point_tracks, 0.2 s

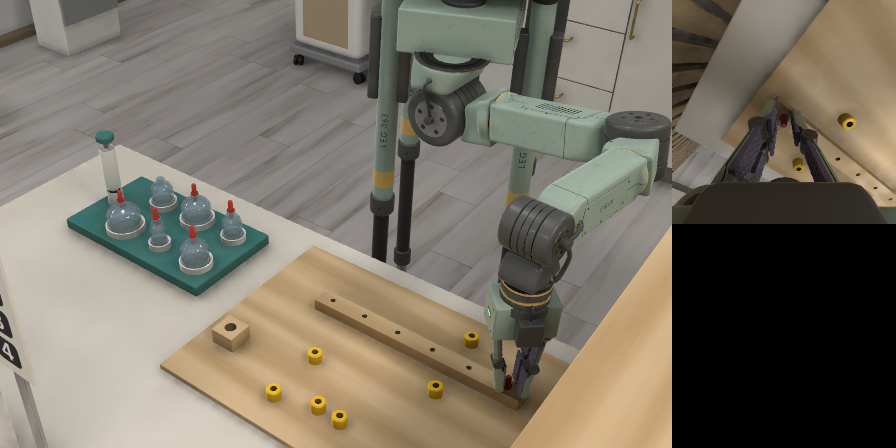R 236 208 1138, 0 81 58, -100 3 -5, 18. Camera 883, 0 -81 -58
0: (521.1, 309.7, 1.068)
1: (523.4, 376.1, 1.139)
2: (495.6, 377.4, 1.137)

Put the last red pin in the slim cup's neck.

0: (521.1, 309.5, 1.068)
1: (519.5, 376.2, 1.138)
2: (499.5, 377.0, 1.137)
